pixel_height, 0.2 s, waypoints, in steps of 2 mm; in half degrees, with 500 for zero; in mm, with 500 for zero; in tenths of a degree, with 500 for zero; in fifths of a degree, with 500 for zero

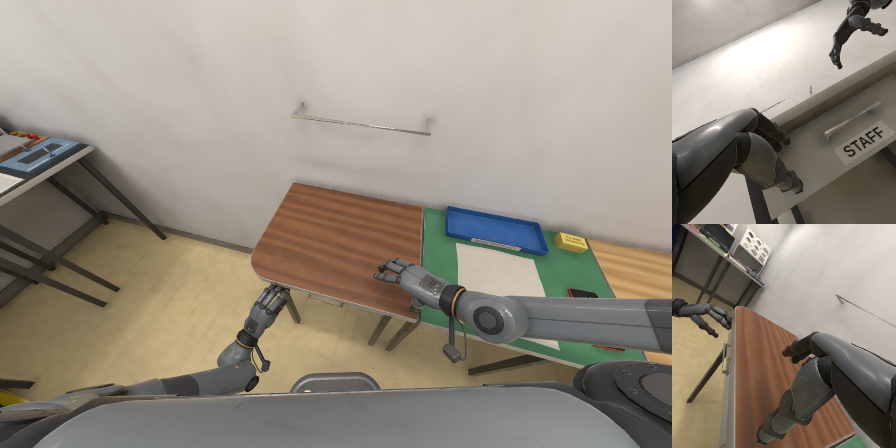R 153 550 221, -21 94 26, -66 -33 68, 96, tips 17 -13 122, 29 106 124, 6 107 125, -18 107 121. L -174 726 268, 51 29 81, -16 96 -25, 51, tips 16 -12 127, 26 -80 129, 6 -80 129, -16 -83 126. Base. Head -2 52. Camera 1442, 0 78 62, 100 0 0

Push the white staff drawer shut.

R395290446t500500500i500500500m500500500r500499500 L276304363498504501545t500525495i502474495m500472496r498479496 B500500500
